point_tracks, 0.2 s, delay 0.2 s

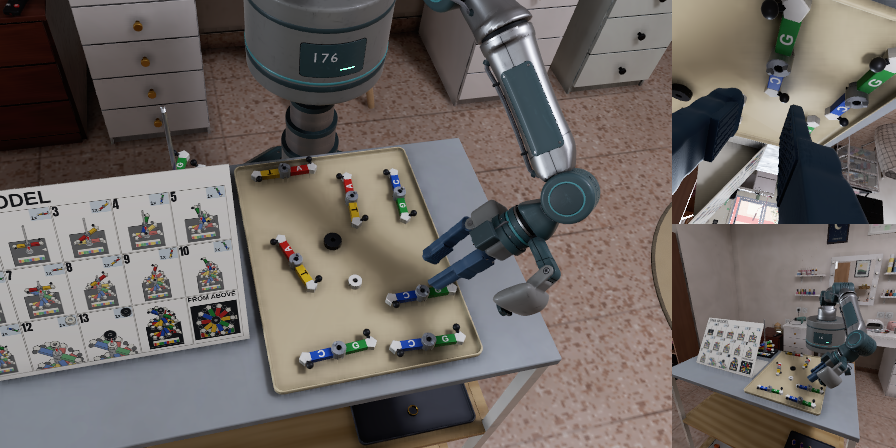R 168 89 1042, -69 53 49, 21 80 -57, 33. Base. Camera 962, 8 -59 -80
0: (497.3, 239.9, 0.983)
1: (432.6, 264.2, 1.057)
2: (442.2, 291.4, 1.027)
base: (0.000, 0.000, 0.000)

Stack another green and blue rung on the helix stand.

0: (491.4, 247.3, 0.996)
1: (428.2, 271.2, 1.070)
2: (437.7, 298.2, 1.040)
